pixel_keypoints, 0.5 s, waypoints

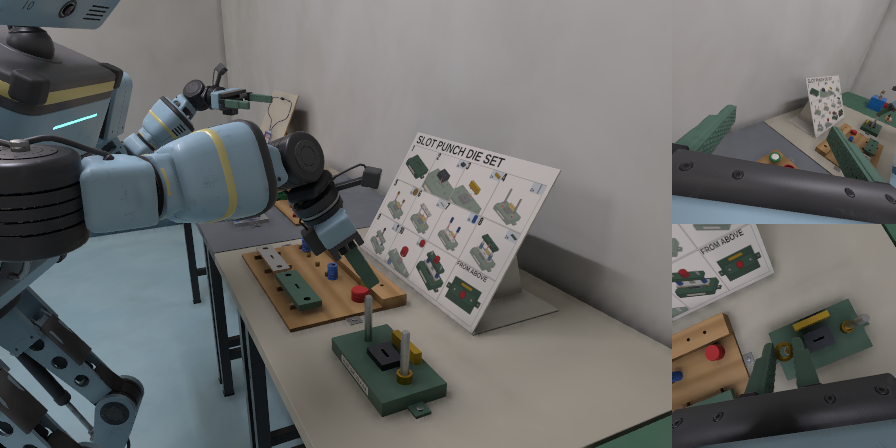R 46 76 751, 52 76 38, 20 33 -92, 21. L -225 -348 1433, 91 19 -37, -41 35 -84, 110. Camera 1260, -2 -94 -34

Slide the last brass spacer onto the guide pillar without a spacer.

R489526519528610505532619530 L386311500
